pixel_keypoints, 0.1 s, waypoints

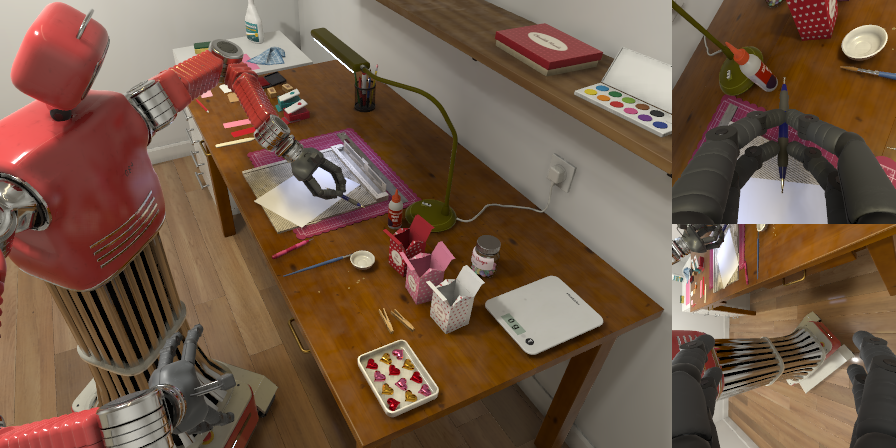R -213 245 836, 7 5 100, 35 93 -7, 126, tips 18 -74 147, 18 74 147, -18 74 147, -18 -74 147. L 4 -91 1439, 72 62 31, -57 79 -25, 0, tips 18 7 146, 18 -6 146, -18 -12 147, -18 11 147. Camera 1712, -2 -77 -64

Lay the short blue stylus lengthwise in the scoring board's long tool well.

R338761500 L474382541501430539506423537t500498499i500504499m500507497r500493497
